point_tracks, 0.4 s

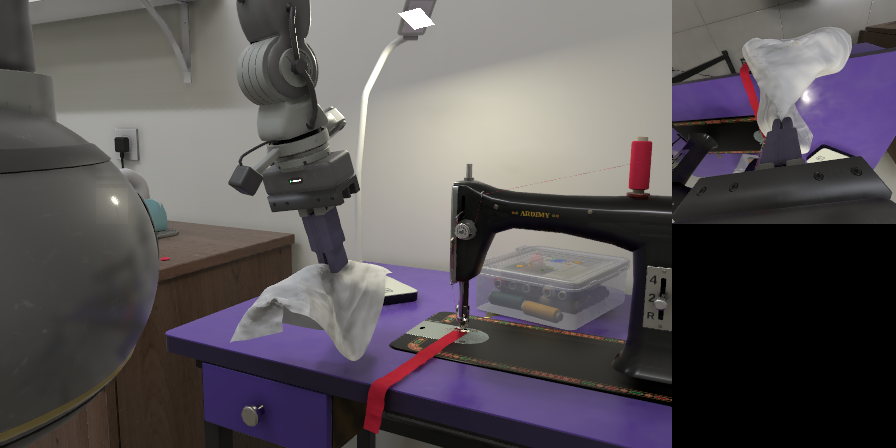R -4 42 731, 27 92 29, -84 7 54, 2. Camera 283, -1 -99 -16
0: (303.3, 161.8, 0.696)
1: (339.6, 258.0, 0.725)
2: (324.1, 258.7, 0.737)

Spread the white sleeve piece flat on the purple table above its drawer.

0: (284.0, 207.6, 0.726)
1: (309.4, 298.5, 0.764)
2: (292.7, 295.7, 0.777)
